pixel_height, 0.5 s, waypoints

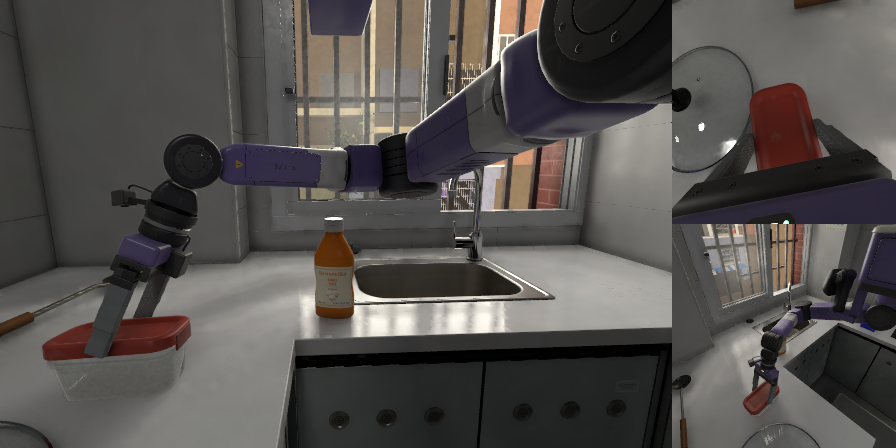R -307 226 421, -40 90 -14, -9 12 99, 97. Camera 307, 0 18 98, 100 1 0

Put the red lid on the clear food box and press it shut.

R122336073511499503490
